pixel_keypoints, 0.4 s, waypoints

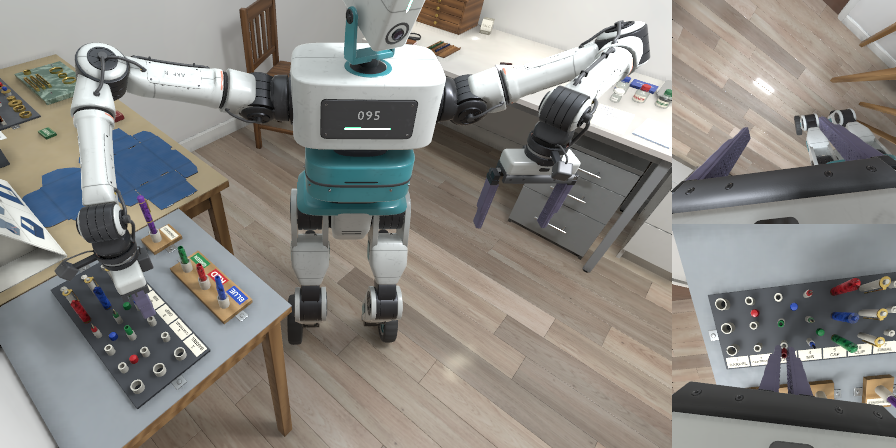R -406 181 879, -3 71 70, -54 -61 59, 11. L 367 -7 857, -4 70 71, -100 1 -6, 128. Base. Camera 831, 4 -70 -71

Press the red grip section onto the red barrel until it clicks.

R310516479328579485326569478 L694426500 B500500500
